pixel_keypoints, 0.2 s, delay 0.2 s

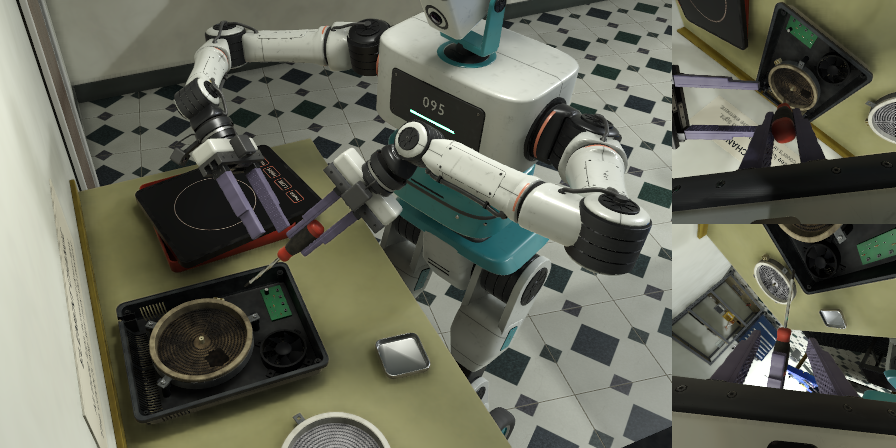R -114 5 1134, 50 86 -13, 45 -13 89, 70. L -56 26 1109, -70 56 43, 63 77 3, 27. Base. Camera 1035, 0 -74 -68

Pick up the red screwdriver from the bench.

R392397502411490502440480502 L517460500470528500462515500 B500500500
